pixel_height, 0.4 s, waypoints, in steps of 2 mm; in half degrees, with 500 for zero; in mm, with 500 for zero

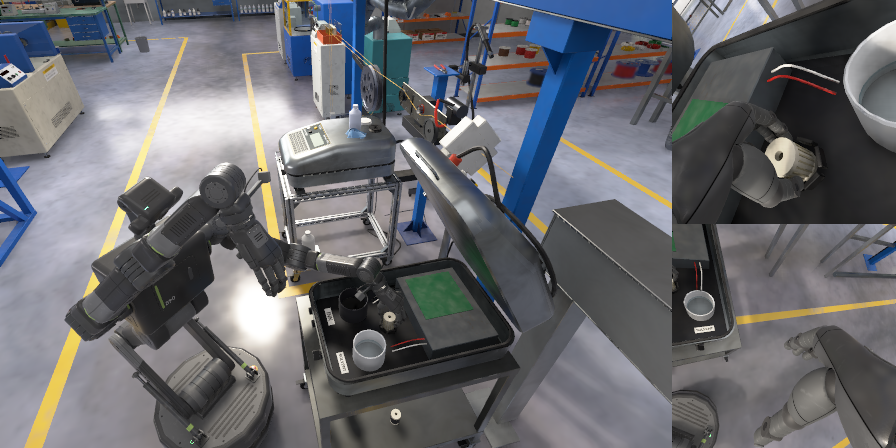R -173 583 569, -26 95 16, 81 31 -50, 96, tips 15 -12 123, 21 106 124, 4 106 125, -13 107 122, -28 104 102. L 190 1116 827, 0 100 0, -86 0 52, 41, tips 15 -17 124, 23 -73 125, 6 -72 125, -10 -43 56, -22 -42 51. Camera 1710, -1 62 78, 100 1 0

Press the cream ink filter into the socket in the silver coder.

R259268564500500500500 L389317302500500500514t500506500i500492500m500491500r500502505l500502505
